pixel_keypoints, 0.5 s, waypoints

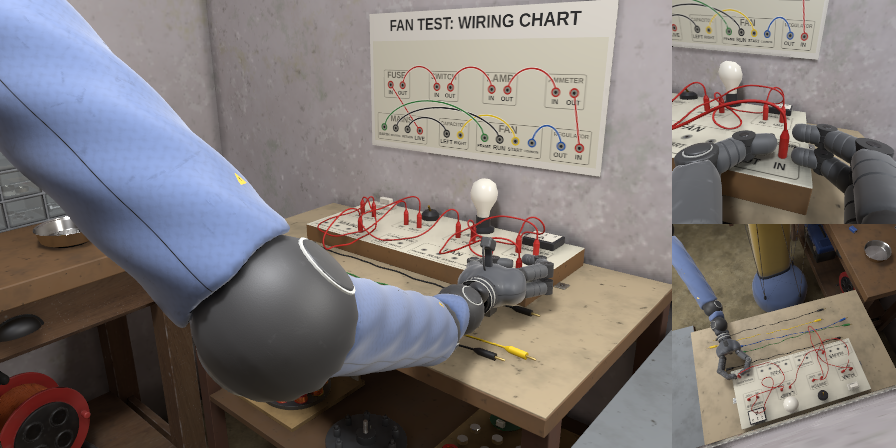R 339 75 1088, 59 -21 78, 81 11 -58, 16, tips 0 -19 159, 15 19 160, -15 20 160. Base. Camera 496, -4 -95 -32

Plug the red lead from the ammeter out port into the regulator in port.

R647574454660550463686556456t500493500i500506500m500505501 B500500500
